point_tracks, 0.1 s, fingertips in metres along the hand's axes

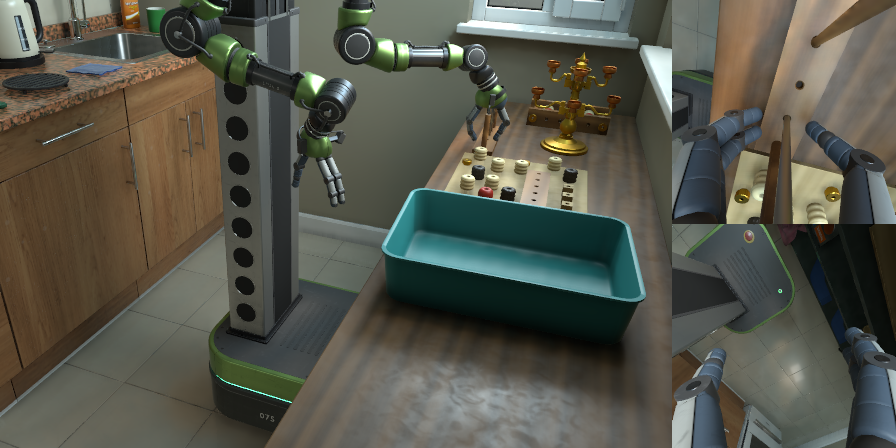R -47 -79 1388, 1 90 44, 69 31 -66, 126, tips 0 -75 146, 12 74 147, -12 74 147. L 448 -267 1780, -3 89 46, 99 9 -10, 48, tips 0 33 146, 12 -32 147, -12 -32 147. Base. Camera 1376, 3 -89 -46
0: (313.5, 140.0, 1.335)
1: (294.9, 180.8, 1.436)
2: (336.4, 198.1, 1.340)
3 thumb: (0.000, -0.075, 0.146)
4 index: (0.012, 0.074, 0.147)
5 middle: (-0.012, 0.074, 0.147)
10: (490.2, 94.7, 1.724)
11: (495.7, 134.9, 1.776)
12: (472.8, 133.3, 1.783)
13 thumb: (0.000, 0.033, 0.146)
14 index: (0.012, -0.032, 0.147)
15 middle: (-0.012, -0.032, 0.147)
base: (0.000, 0.000, 0.000)

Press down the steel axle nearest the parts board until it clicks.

0: (313.4, 140.0, 1.335)
1: (294.9, 180.8, 1.436)
2: (336.3, 198.1, 1.340)
10: (491.1, 97.2, 1.727)
11: (496.5, 137.3, 1.779)
12: (473.6, 135.7, 1.786)
15 middle: (-0.012, -0.032, 0.146)
